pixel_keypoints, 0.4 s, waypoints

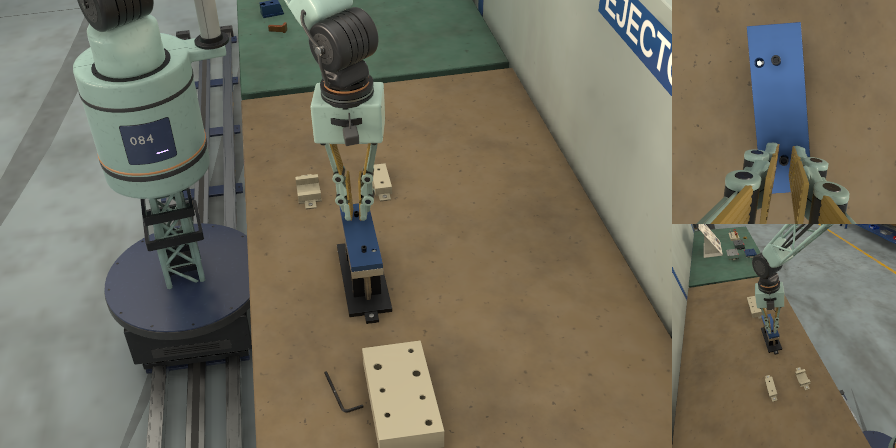R 37 -34 1556, 7 78 62, -99 -1 13, 14. Base. Camera 1944, -7 -78 -62

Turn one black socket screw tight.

R515392500524472501514471500 B500500500
